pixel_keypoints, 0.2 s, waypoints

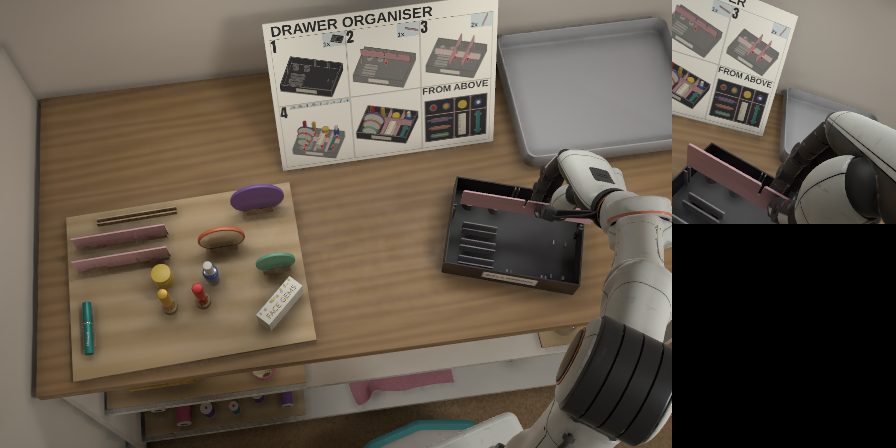R 362 -33 1408, -24 36 90, 12 -91 39, 0, tips 22 58 175, 29 78 177, 6 77 175, -14 57 94, -31 56 85. Base. Camera 1391, -1 -41 -91

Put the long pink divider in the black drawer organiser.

R735435509702483509702468509t500508497i500496499m500498499r500500500l501500500 B500500500
